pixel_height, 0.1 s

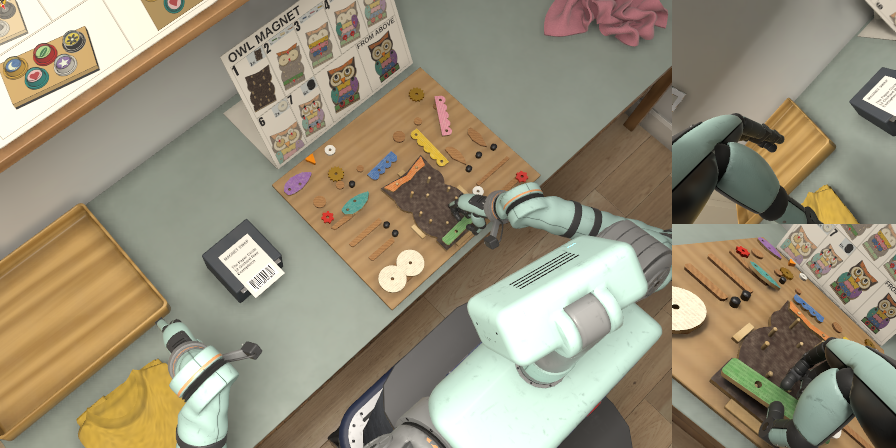R 295 1389 567, -3 99 -15, -67 9 74, 8, tips 14 24 90, 15 52 92, 6 37 56. L -210 1140 247, 0 100 0, 67 0 -74, 81, tips 13 10 103, 18 -89 104, 3 -90 105. Base. Camera 1431, 2 93 38, 100 -2 0

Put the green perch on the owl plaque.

R462223039503499507497t500501499i500497499m500500501 L189348291500500500500 B500500500
